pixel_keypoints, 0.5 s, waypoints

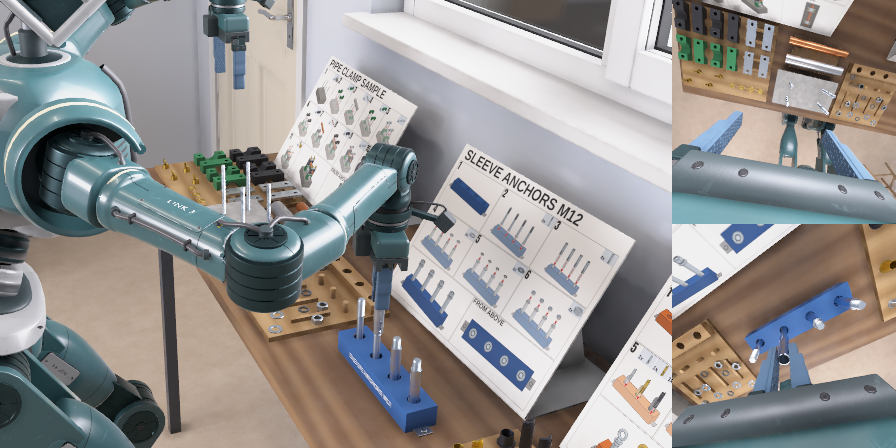R 67 110 1310, -5 91 42, 14 42 -90, 14. L -204 -287 1682, -3 91 42, 40 40 -82, 110. Base. Camera 1547, 4 -91 -42

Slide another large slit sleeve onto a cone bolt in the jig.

R546553519540653514542664524 L392182500 B500500500
